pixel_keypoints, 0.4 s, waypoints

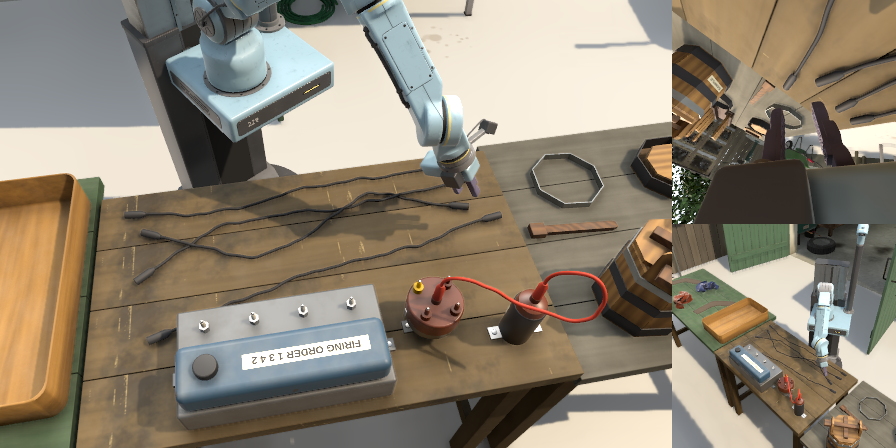R 266 -67 1035, 47 57 67, -72 -19 67, 28. Base. Camera 923, 0 -58 -82

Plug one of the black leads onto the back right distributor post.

R603385544635436548619420547 B500500500
